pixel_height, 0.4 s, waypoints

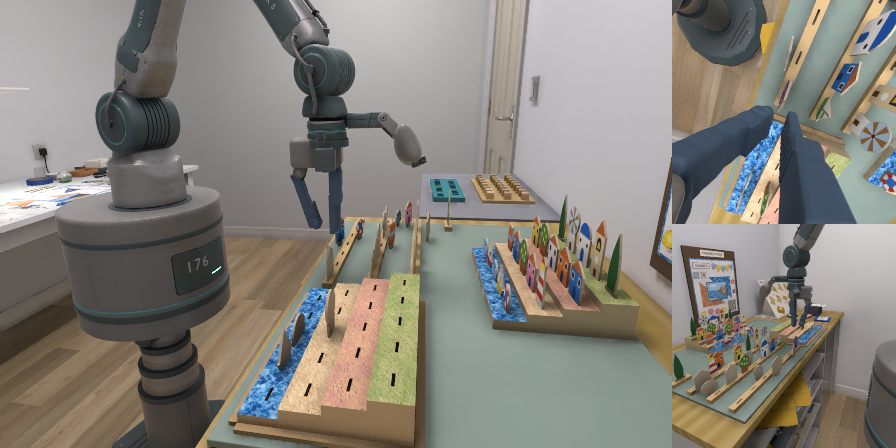R -16 210 687, 0 100 -1, 100 0 -9, 14. Base. Camera 335, -1 29 96, 100 3 0

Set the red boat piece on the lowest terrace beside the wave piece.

R329223103501499500500 B500500500
